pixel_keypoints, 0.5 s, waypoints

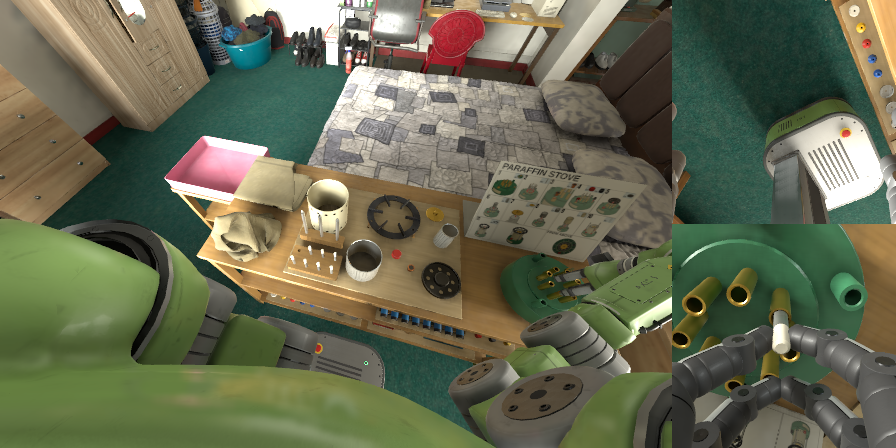R 648 169 632, -3 41 91, -97 22 -14, 4, tips 18 -11 146, 18 9 146, -18 3 146, -18 -8 146. L -496 286 676, 0 53 85, 70 -60 38, 126, tips 18 74 147, 18 -74 147, -18 -74 147, -18 74 147. Base. Camera 784, 0 -53 -85

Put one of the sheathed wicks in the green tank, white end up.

R776575502729587500724589502t500499500i500500500m500500500r500500500 L307628500359613500312668500 B500500500
